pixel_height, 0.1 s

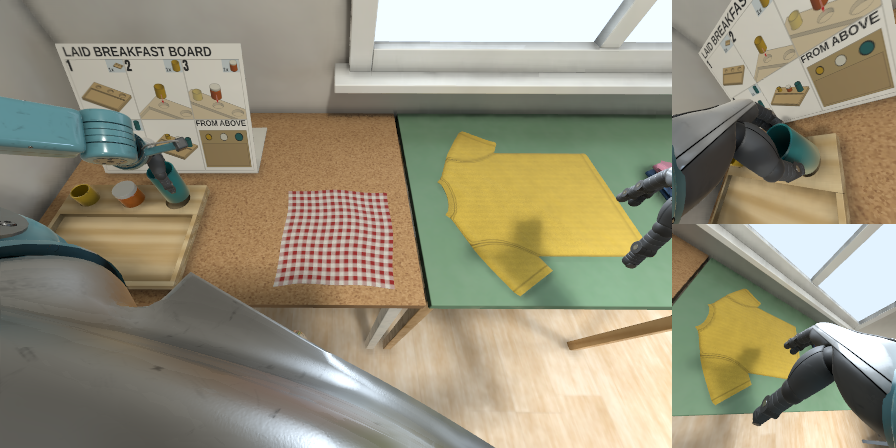R 418 331 208, 0 100 0, 47 0 88, 96, tips 15 -12 123, 21 106 124, 4 106 125. L -383 472 424, 0 100 0, 55 0 -84, 48, tips 15 -15 124, 21 -78 125, 4 -78 125. Base. Head 28 57. Camera 572, 0 84 54, 100 0 0

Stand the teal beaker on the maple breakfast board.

R630225241t500500500 L163180095500500500486t502475495i499517497m500509498 B500500500
